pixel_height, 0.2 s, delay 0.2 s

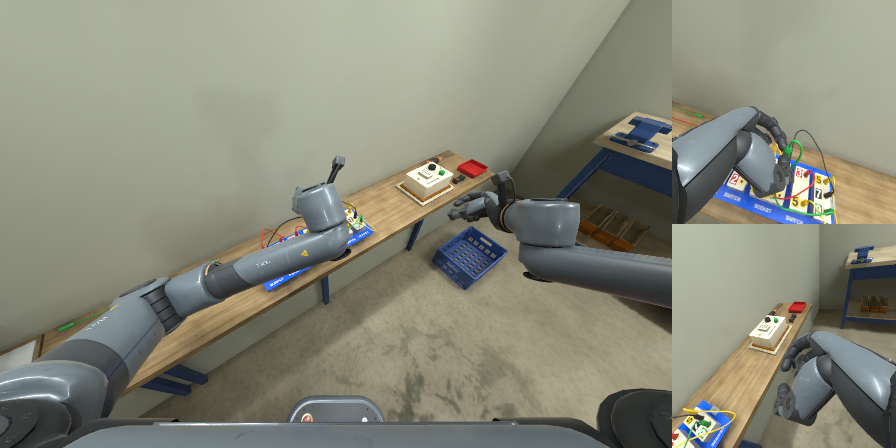R 301 406 416, -57 70 44, 72 15 68, 8, tips 17 29 107, 25 63 109, 6 44 75, -13 40 67. L -37 410 455, 41 70 58, 89 -16 -43, 0, tips 18 -36 108, 25 -57 109, 6 -45 63, -14 -43 56. Base. Head 0 48. Camera 622, 0 74 67, 100 0 0

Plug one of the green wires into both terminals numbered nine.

R450209216500500500501t500500500i500501500m500500500r500500500 L305201212500491500500t503487493i499512492m500500500r500500500 B500500462
